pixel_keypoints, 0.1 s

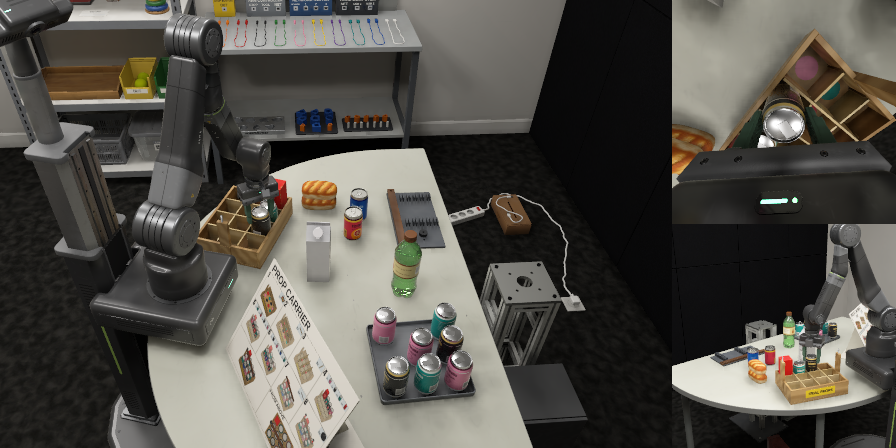R -227 -24 1658, -2 76 65, -88 29 -37, 57. Base. Camera 1184, 2 -76 -65

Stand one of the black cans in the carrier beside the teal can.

R422446507435488505414498507 B500500500
